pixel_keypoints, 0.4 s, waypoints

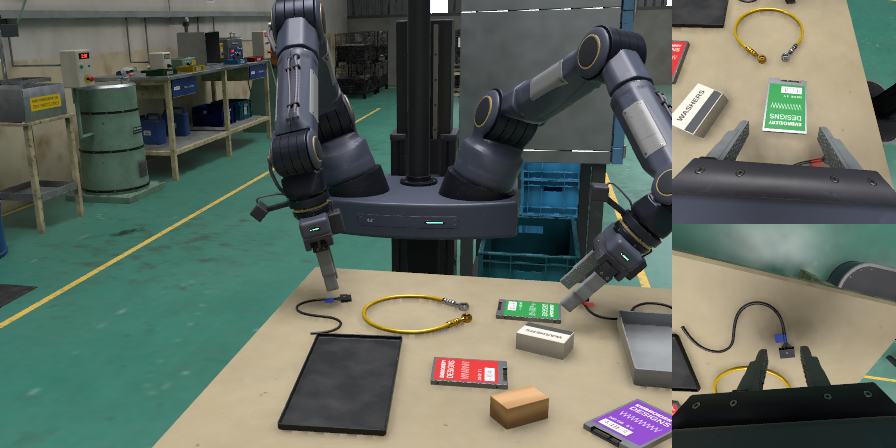R -9 93 1259, 25 93 27, -3 -27 96, 42. L 371 106 1164, -62 68 39, 28 -26 92, 90. Base. Camera 1249, -3 -96 -27

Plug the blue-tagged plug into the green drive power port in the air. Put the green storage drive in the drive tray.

R484501508502605508501587508 L774542512
